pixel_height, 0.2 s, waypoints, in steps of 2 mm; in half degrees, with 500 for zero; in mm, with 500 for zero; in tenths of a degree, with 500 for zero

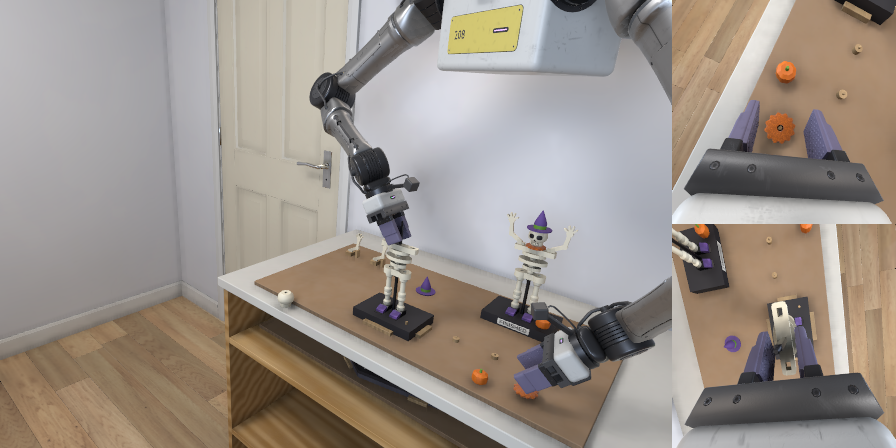R 159 342 957, 41 84 -34, -65 1 -76, 28. L 380 503 696, -64 71 31, 44 0 90, 57. Base. Camera 1366, 2 32 95, 100 -5 0

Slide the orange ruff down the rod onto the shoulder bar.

R387229516497505498500 L525378424 B500500500
